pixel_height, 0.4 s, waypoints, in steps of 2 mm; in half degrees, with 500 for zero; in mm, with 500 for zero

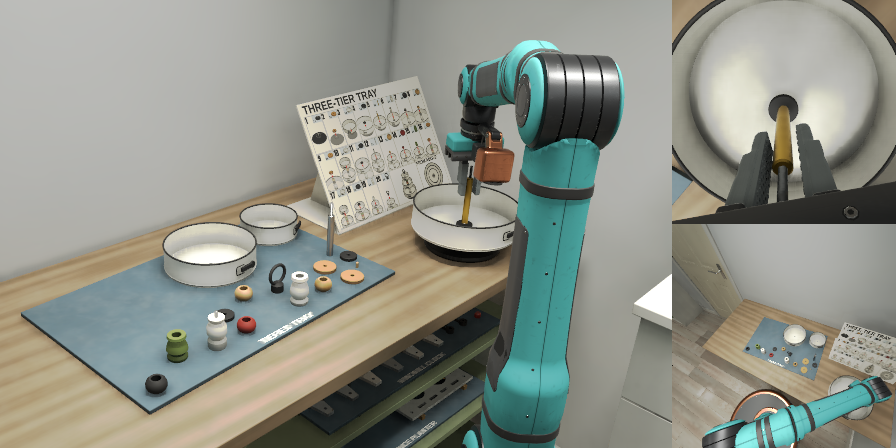R 309 612 1467, 0 100 0, 98 0 21, 22. Camera 1497, 2 43 90, 100 -4 0

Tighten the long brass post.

R468188442500467500500
